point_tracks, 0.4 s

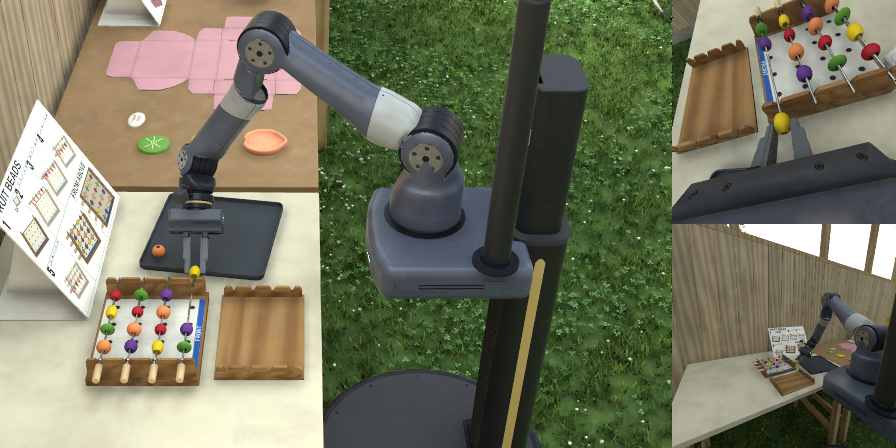R -290 91 2072, 0 99 -14, -100 -1 -3, 20. Base. Camera 1376, 2 -80 -60
0: (195.5, 209.5, 2.089)
1: (204.0, 267.2, 2.072)
2: (184.4, 267.1, 2.071)
base: (0.000, 0.000, 0.000)

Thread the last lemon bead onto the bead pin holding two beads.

0: (194.4, 211.2, 2.072)
1: (198.2, 269.4, 2.058)
2: (188.3, 269.4, 2.057)
